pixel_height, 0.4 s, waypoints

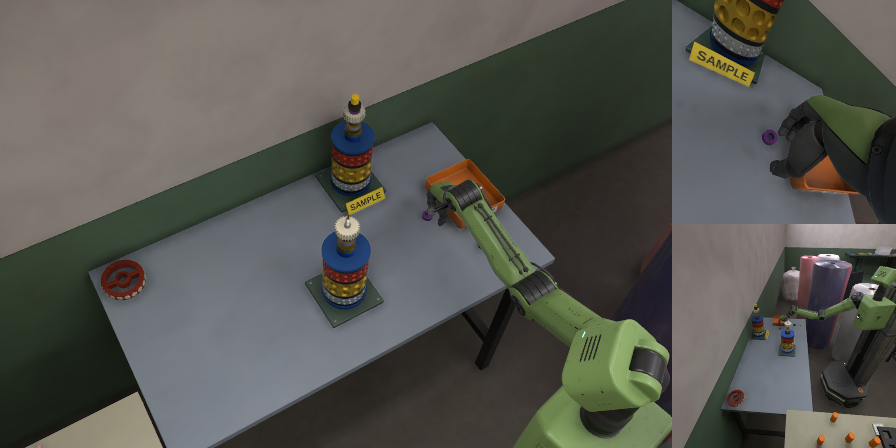R 302 1535 1138, 4 100 -1, -22 2 98, 41, tips 15 19 124, 24 75 126, 6 75 125, -10 41 66. Base. Camera 1590, 1 81 58, 100 -2 0

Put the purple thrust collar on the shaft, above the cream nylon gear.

R428209034501498504499t500500500i500499500m500499500r500500500 B500500500
